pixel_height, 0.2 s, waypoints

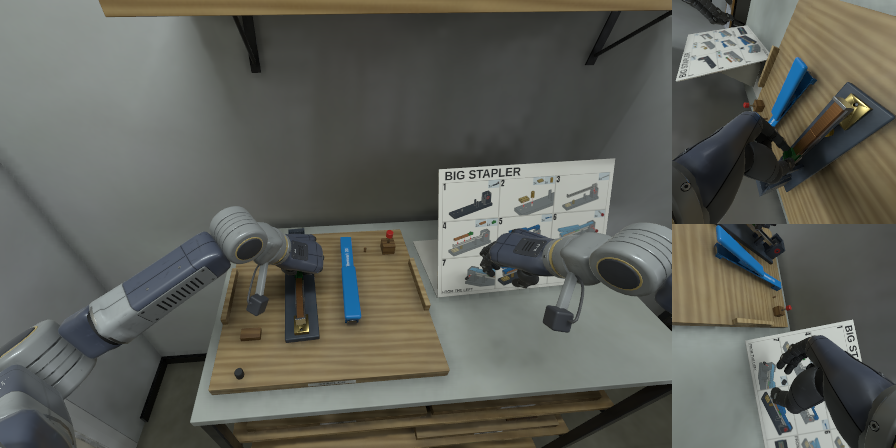R 326 458 371, 30 91 29, -70 0 72, 29, tips 15 25 124, 24 69 126, 6 68 125, -10 41 66, -21 39 60. L -80 518 431, -21 87 45, -97 -15 -16, 2, tips 15 -34 124, 16 -57 125, 7 -45 63, -10 -42 56, -22 -41 51. Base. Camera 611, 0 66 75, 100 0 0

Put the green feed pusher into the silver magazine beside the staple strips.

R504274153t500499500i500500500m500500500r500500500l499500499 L299271091502500489498t503489496i502511496m500501500r500500500l501501501
